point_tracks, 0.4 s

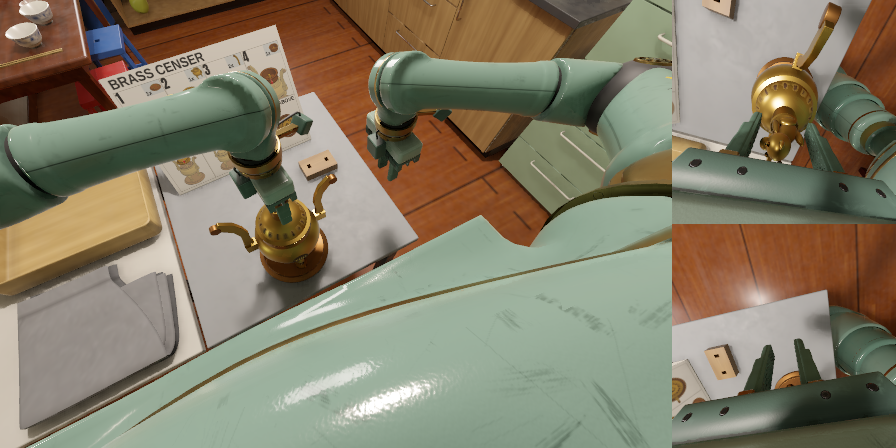R 111 -118 578, 8 40 91, 47 79 -39, 28. L -108 -36 491, 0 43 90, 55 75 -36, 58. Base. Camera 656, 0 -44 -90
0: (393.0, 127.0, 0.468)
1: (380.6, 159.9, 0.587)
2: (392.9, 175.7, 0.568)
10: (259.0, 160.9, 0.383)
11: (286.1, 219.2, 0.477)
12: (265.6, 188.0, 0.505)
base: (0.000, 0.000, 0.000)

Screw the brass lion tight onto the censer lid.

0: (393.1, 127.0, 0.468)
1: (380.7, 159.8, 0.587)
2: (392.9, 175.7, 0.568)
10: (257.9, 158.3, 0.379)
11: (296.5, 202.7, 0.486)
12: (253.3, 201.2, 0.487)
